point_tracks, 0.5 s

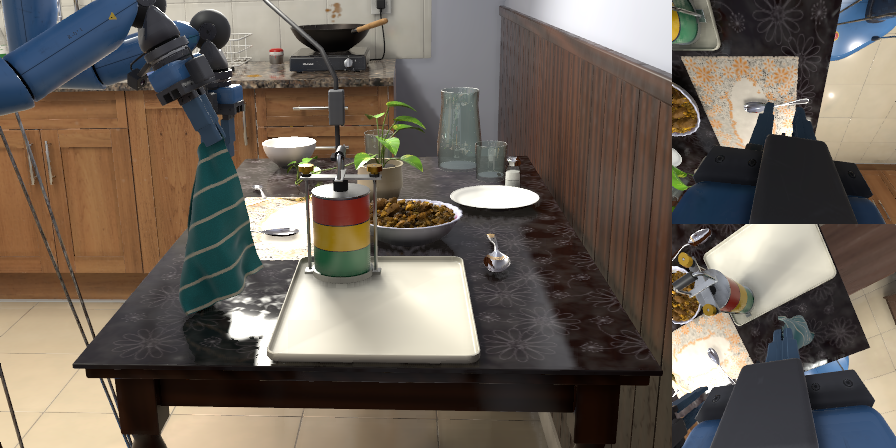R -190 -137 1277, 46 87 18, -34 36 -87, 2. L -222 -138 1568, 3 96 29, -96 -5 26, 29. Base. Camera 525, -3 -96 -29
0: (173.7, 64.0, 1.255)
1: (215.3, 132.5, 1.286)
2: (208.6, 136.3, 1.267)
10: (213.2, 86.4, 1.533)
11: (206.1, 149.7, 1.575)
12: (230.2, 150.3, 1.562)
base: (0.000, 0.000, 0.000)

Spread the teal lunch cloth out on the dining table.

0: (176.4, 126.2, 1.205)
1: (213.4, 196.5, 1.251)
2: (203.9, 202.5, 1.238)
10: (210.2, 111.8, 1.449)
11: (202.1, 178.1, 1.488)
12: (228.6, 178.4, 1.480)
